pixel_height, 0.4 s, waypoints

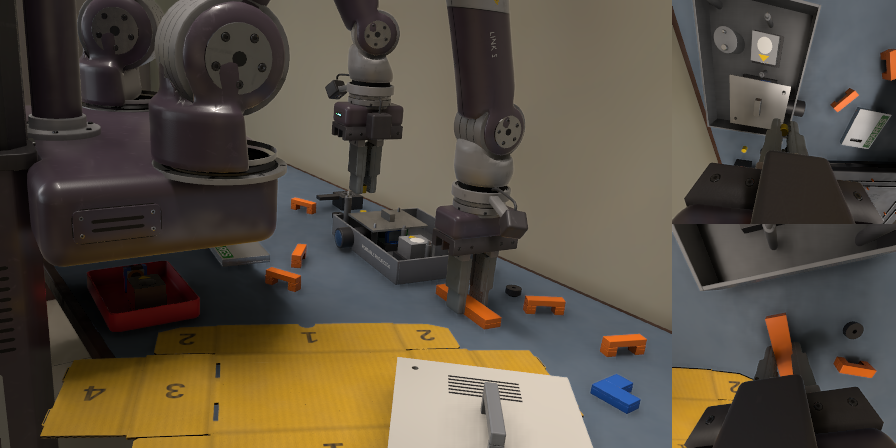R 188 347 776, 1 100 0, 91 -1 41, 23. L 56 257 989, -1 100 1, -91 0 -41, 12. Base. Camera 360, 2 31 95, 100 -6 0

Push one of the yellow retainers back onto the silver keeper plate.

R466299013500500500477 L376210070499501499488 B500500500
